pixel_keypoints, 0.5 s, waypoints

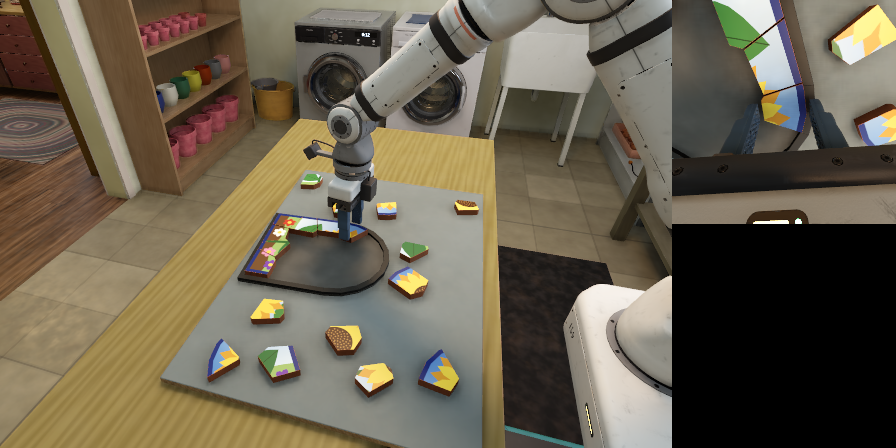R 30 3 826, 1 80 60, 44 -54 72, 50. Camera 539, -1 -80 -60

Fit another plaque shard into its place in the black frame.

R485464321471570333501534343
